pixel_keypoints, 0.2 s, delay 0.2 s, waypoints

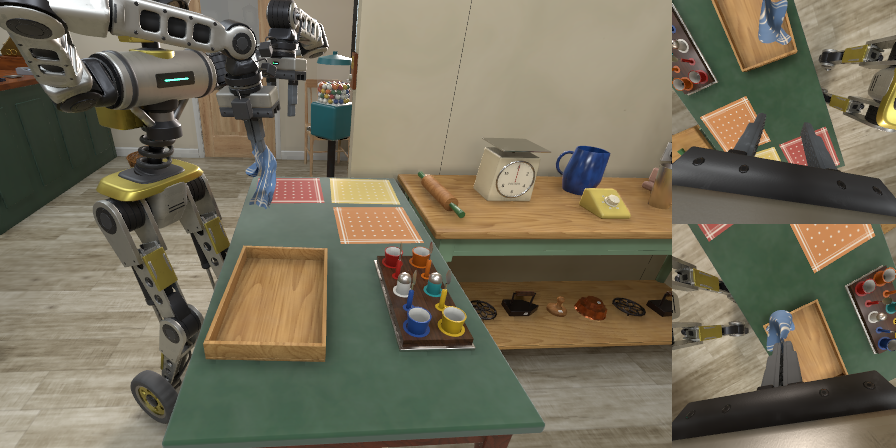R -167 -169 788, 7 77 63, 98 8 -20, 2. L -136 -286 917, -7 92 39, -85 -25 45, 50. Base. Camera 543, 4 -89 -46

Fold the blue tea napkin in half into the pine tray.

R418284523423371502429371504 L453257564436327536460331537 B500500500
